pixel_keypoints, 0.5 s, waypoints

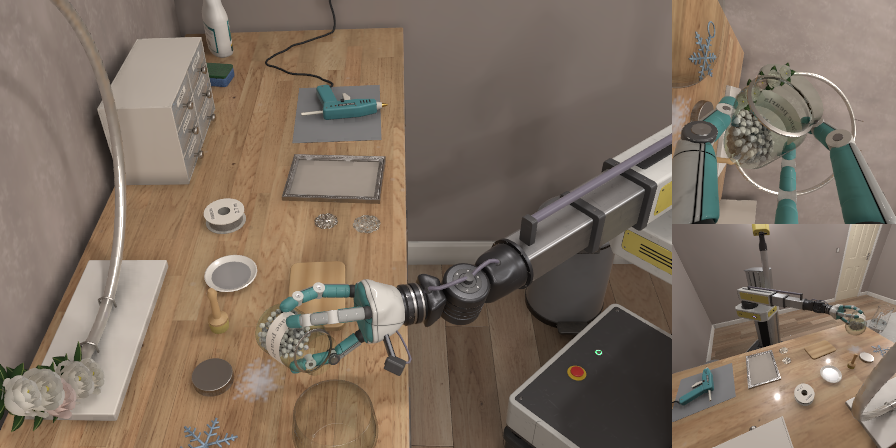R -52 140 1039, -96 15 -22, -5 -92 -40, 64, tips 0 -67 151, 19 18 152, -20 19 153. Camera 939, -6 -76 -65

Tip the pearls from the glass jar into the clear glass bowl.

R551640484468687490468638477t500522502i496487497m503485497
